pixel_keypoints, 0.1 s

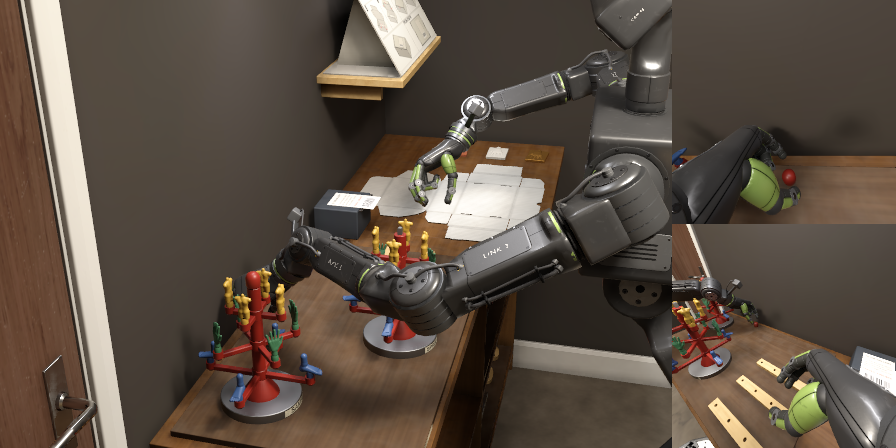R 216 -55 1944, 4 97 -23, -100 4 -1, 34, tips 15 22 124, 23 71 125, 6 72 125, -10 41 66, -22 39 60. L -153 167 1726, -2 67 74, 99 -7 10, 27, tips 15 -18 125, 15 -76 125, 7 -43 74, -10 -41 66, -22 -39 60. Base. Camera 926, -3 -91 -42

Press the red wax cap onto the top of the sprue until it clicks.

R595382499610460499588461499t500500500i500499500m500500500r500500500l500500500 L416574500429631500408634500t500500500m500499500r500500500l501500499 B500500500
